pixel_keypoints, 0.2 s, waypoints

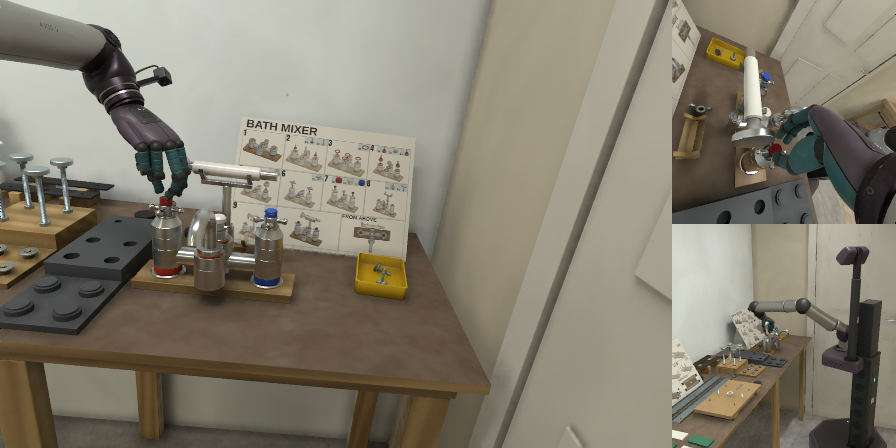R -288 -62 686, -6 92 39, 87 24 -44, 19, tips 15 30 125, 24 65 125, 7 64 125, -10 40 66, -22 39 60. Base. Camera 407, 12 -92 -36

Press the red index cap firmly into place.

R322336501324442498336448503t500505500i500496500m500495500r500500500l500500499 B500499500
